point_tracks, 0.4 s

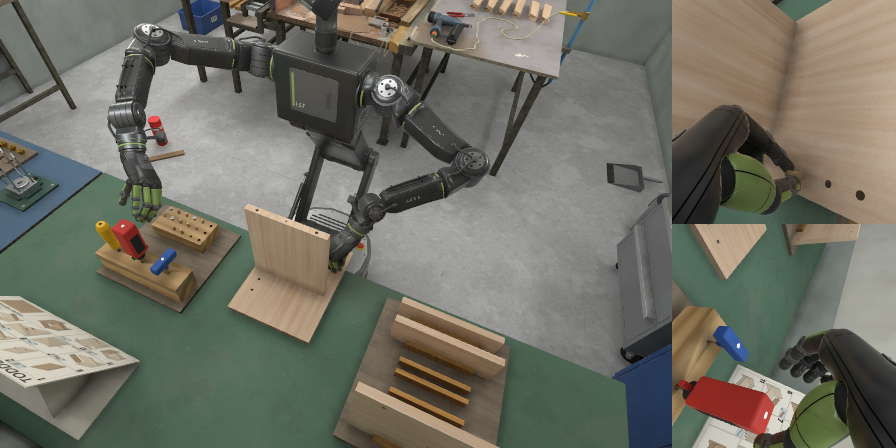R -494 -37 921, -45 87 20, 84 49 -24, 68, tips 15 5 125, 21 88 125, 4 88 125, -13 89 121, -28 90 109. L 0 130 1106, 3 81 59, 94 -23 26, 0, tips 16 -38 125, 16 -56 125, 7 -45 63, -10 -43 56, -22 -42 51. Base. Camera 1778, 6 -64 -77
0: (151.9, 164.0, 0.897)
1: (122.1, 199.3, 0.932)
2: (147.3, 216.5, 0.910)
3: (0.015, 0.005, 0.125)
4: (0.021, 0.088, 0.125)
5: (0.004, 0.088, 0.125)
6: (-0.013, 0.089, 0.121)
7: (-0.028, 0.090, 0.109)
10: (333.7, 235.0, 1.035)
11: (338.3, 266.2, 1.108)
12: (332.0, 267.9, 1.103)
13: (0.016, -0.038, 0.125)
14: (0.016, -0.056, 0.125)
15: (0.007, -0.045, 0.063)
16: (-0.010, -0.043, 0.056)
17: (-0.022, -0.042, 0.051)
base: (0.000, 0.000, 0.000)

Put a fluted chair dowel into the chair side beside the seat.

0: (151.9, 164.1, 0.897)
1: (122.1, 199.5, 0.931)
2: (147.3, 216.7, 0.910)
3: (0.016, 0.005, 0.125)
5: (0.004, 0.089, 0.126)
6: (-0.012, 0.089, 0.121)
7: (-0.028, 0.091, 0.109)
10: (333.8, 235.4, 1.037)
11: (338.7, 266.4, 1.110)
12: (331.9, 268.3, 1.105)
13: (0.015, -0.035, 0.124)
14: (0.016, -0.059, 0.125)
